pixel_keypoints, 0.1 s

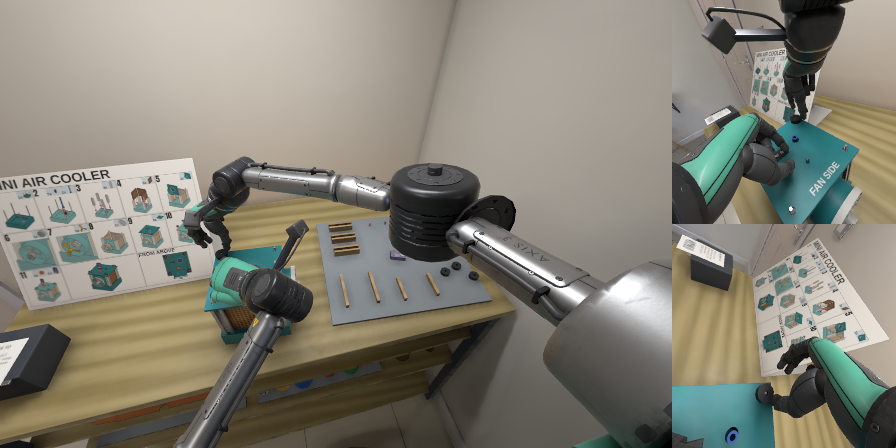R -280 46 610, -1 74 67, -94 -24 24, 37, tips 11 19 124, 24 70 125, 6 71 125, -10 40 66, -21 39 60. L -182 110 543, -9 31 95, 95 32 -1, 4, tips 15 -34 124, 16 -62 125, 6 -43 74, -10 -40 66, -22 -39 59. Base. Head -14 41. Camera 615, 0 -74 -67

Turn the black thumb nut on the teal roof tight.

R364468502393535500369524502t505496501m500500500r500500500l500500500 L397573533423592524401580524t482525500i499500500m499500500r500500499l501500500 B500500500 E500500
